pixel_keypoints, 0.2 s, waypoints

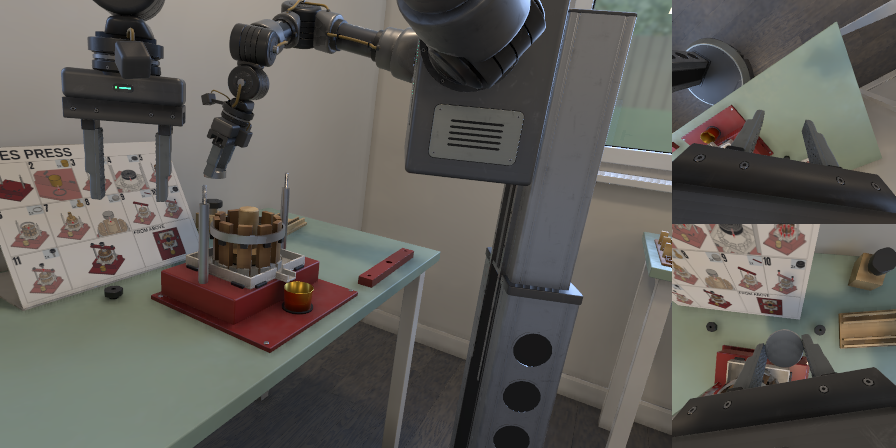R -276 -126 1038, -43 85 32, 21 -25 95, 49. L -226 -39 498, -10 96 27, -97 -3 -25, 54. Base. Camera 1174, 9 -96 -27

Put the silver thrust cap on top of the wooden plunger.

R412349459387428457395421452 L292275499258443499331448499 B500500500
